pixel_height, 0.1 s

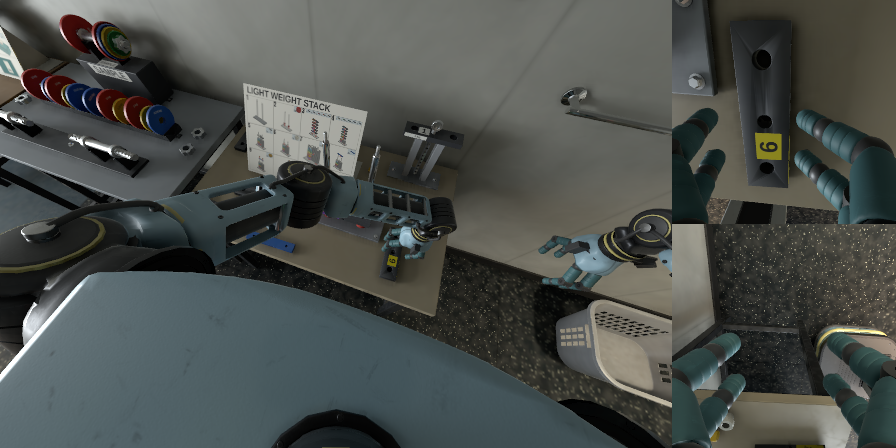R 544 551 153, 0 100 0, -27 0 -96, 64, tips 19 -40 131, 19 40 131, -19 40 131, -19 -41 131. L 207 655 238, -7 100 2, 95 8 -30, 58, tips 18 17 131, 19 -58 131, -19 -57 131, -19 17 131. Base. Camera 713, 0 90 44, 100 0 0

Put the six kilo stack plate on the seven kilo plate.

R553266162t500500500i500501500m500501500r500500500 L401249047500500500499t500500500i500501500m500500500r500500500 B500500500
